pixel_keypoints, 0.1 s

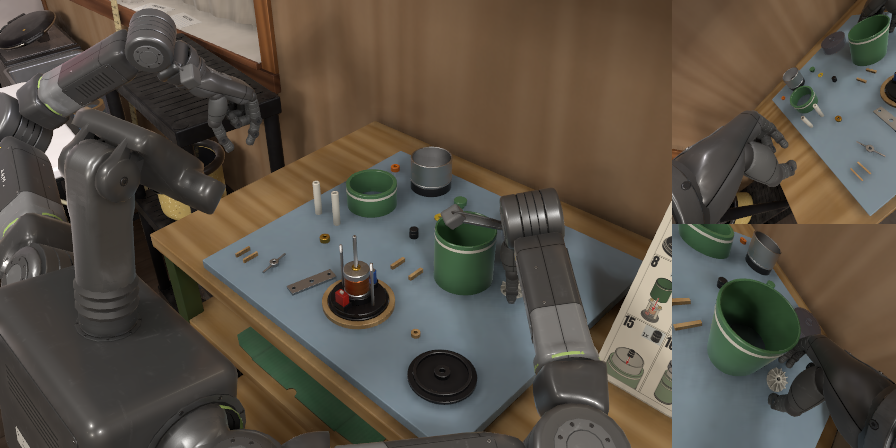R 275 88 1056, 6 81 59, 30 -58 76, 50, tips 15 15 125, 24 79 125, 6 79 125, -10 40 66, -21 39 59. L -162 -139 1146, 6 81 58, -86 34 -38, 11, tips 15 -28 124, 15 -65 125, 6 -44 74, -10 -40 66, -22 -39 59. Base. Camera 745, -6 -81 -59

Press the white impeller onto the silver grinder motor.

R683492502672609500678563503t500500500i500500500m500500500r500500500l500500500 L392275500396378501411372499t500501500i500500500m500500500r500500500l500500500 B500500500
